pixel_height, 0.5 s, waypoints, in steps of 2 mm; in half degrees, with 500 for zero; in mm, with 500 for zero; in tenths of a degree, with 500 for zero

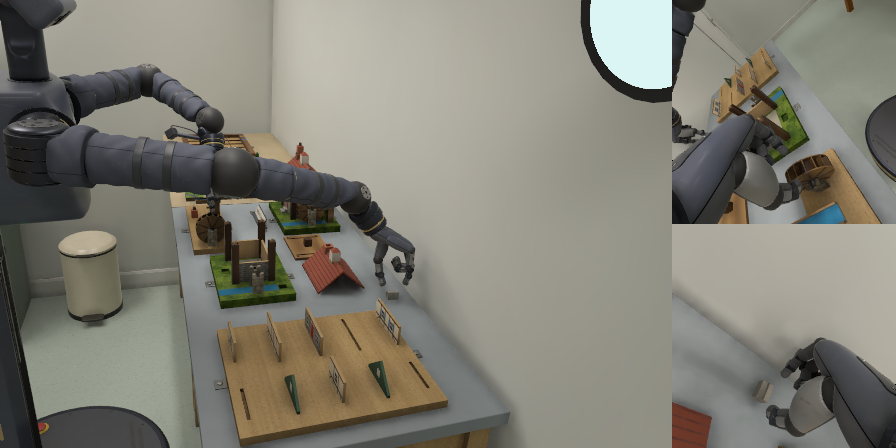R 174 600 1109, 4 97 -23, 98 1 20, 24, tips 15 19 124, 15 74 125, 7 43 74, -10 40 66, -22 39 60. L -292 522 1321, 1 100 0, -31 0 95, 22, tips 16 -21 125, 15 -73 126, 6 -43 74, -10 -40 66, -21 -39 59. Base. Camera 1499, 2 39 92, 100 -6 0

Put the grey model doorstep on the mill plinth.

R394279449500500500501t500500500m500500500r500500500l501500500 L210205486500500501500t500500500i500499500m500500500r500500499l500500500 B500500500
